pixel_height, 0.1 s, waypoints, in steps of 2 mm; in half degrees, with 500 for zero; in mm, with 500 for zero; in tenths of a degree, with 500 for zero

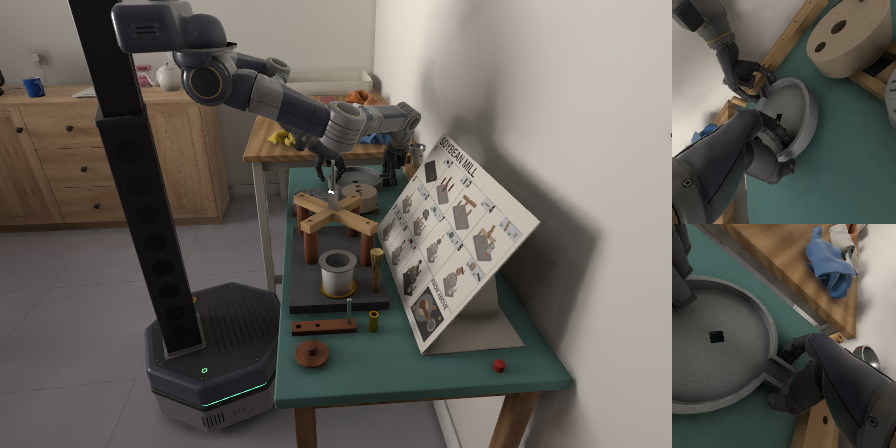R 175 539 1207, 1 99 -16, -6 16 99, 55, tips 15 11 124, 24 82 125, 6 81 126, -10 40 66, -22 39 60. L -25 532 1193, -1 98 17, -100 0 -6, 23, tips 15 -28 124, 23 -65 126, 6 -66 125, -10 -40 67, -21 -39 59. Base. Camera 1301, 0 51 86, 100 1 0

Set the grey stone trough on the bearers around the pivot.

R389177381500500500494t500506500i500495500m500495500r500500500l501500500 L328178383500501500495t500495500i500505500m500505500r500499499l500500501 B500500500
